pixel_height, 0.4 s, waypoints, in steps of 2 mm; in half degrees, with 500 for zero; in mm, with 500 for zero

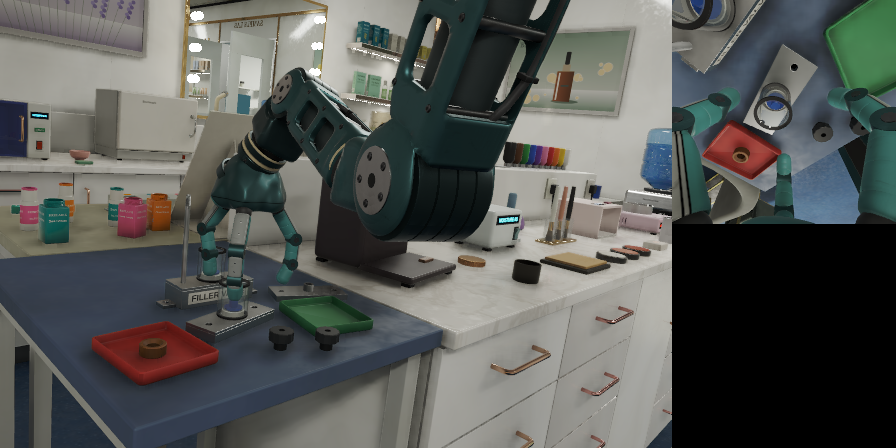R -101 207 692, 0 100 0, 87 0 -50, 98, tips 0 -57 153, 49 29 152, -50 29 153. Camera 1160, 2 18 98, 99 -11 0

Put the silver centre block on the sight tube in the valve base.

R239316448500500500501t500499500i500500500m500500500
